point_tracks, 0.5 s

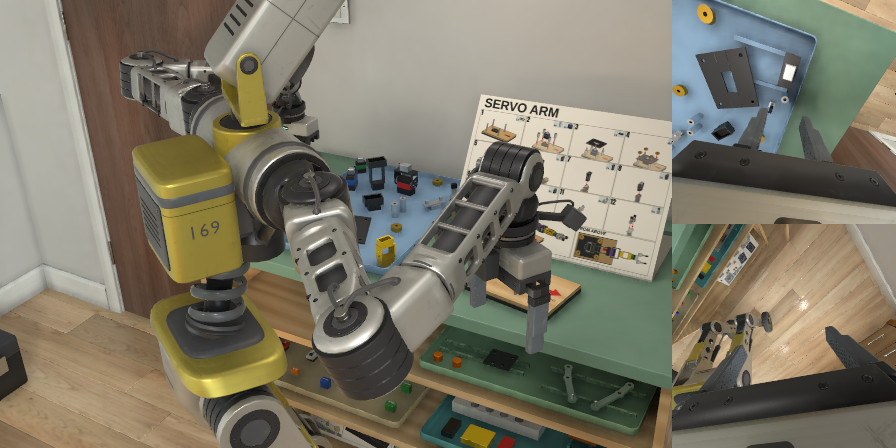R 217 122 1093, 6 88 46, 44 39 -81, 110. L -90 -117 1844, 6 88 46, -87 -18 45, 45. Base. Camera 876, -6 -88 -46
0: (507.5, 235.9, 1.037)
1: (475.0, 294.5, 1.145)
2: (536.0, 343.8, 1.040)
10: (289.0, 116.8, 1.789)
11: (280.9, 166.8, 1.859)
12: (306.5, 171.3, 1.830)
base: (0.000, 0.000, 0.000)

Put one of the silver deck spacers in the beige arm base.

0: (507.5, 235.9, 1.037)
1: (475.0, 294.5, 1.145)
2: (536.0, 343.7, 1.040)
10: (289.9, 126.8, 1.799)
11: (285.7, 176.8, 1.865)
12: (303.4, 180.0, 1.844)
